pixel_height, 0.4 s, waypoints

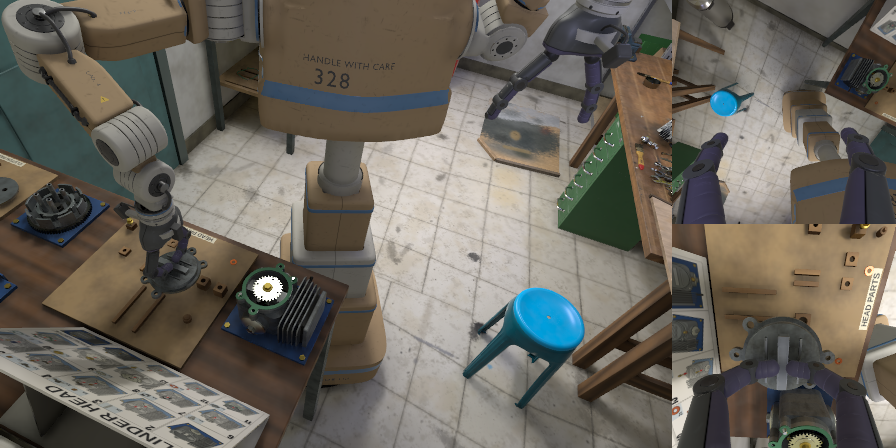R -252 680 473, -1 100 0, 36 0 93, 6, tips 0 -13 130, 0 10 131. L 340 305 527, 0 100 0, -100 0 -9, 126, tips 0 75 146, 0 -74 147. Base. Camera 790, 8 74 67, 99 -10 0

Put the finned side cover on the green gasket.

R244266139500500500494t500511493i500484490 L540112485500500500500 B500500500
